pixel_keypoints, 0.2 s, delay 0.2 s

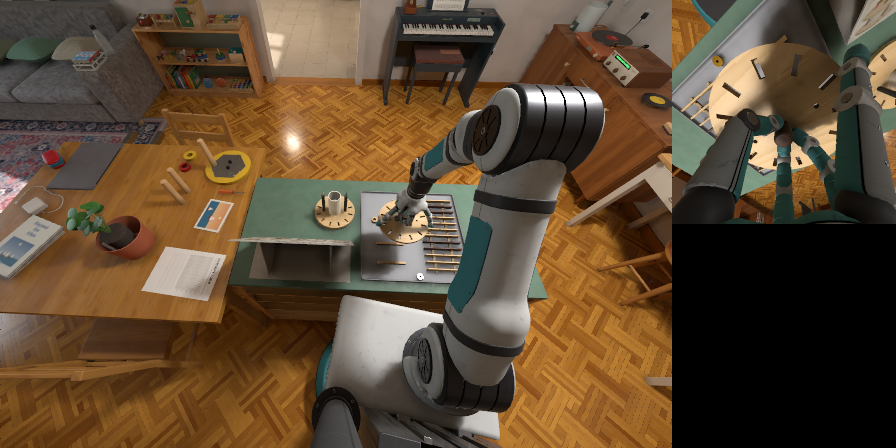R 253 -24 913, 0 51 86, 3 -86 51, 15, tips 0 -15 146, 98 -31 142, 9 13 146, -10 14 146, -90 -29 144. Base. Camera 995, 0 -52 -86

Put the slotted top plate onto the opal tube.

R546435525540469527540463518t500529479i503499498m485478482r516478482l501501500 B500500500
